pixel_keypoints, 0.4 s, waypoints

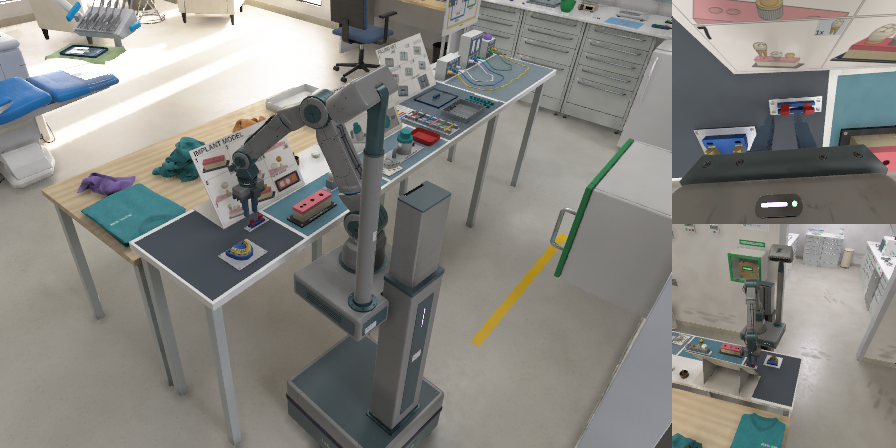R -307 -45 1895, -2 80 60, 63 -45 63, 28. Base. Camera 1179, 3 -80 -60

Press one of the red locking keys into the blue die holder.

R412442505409488505419480505 B500500500
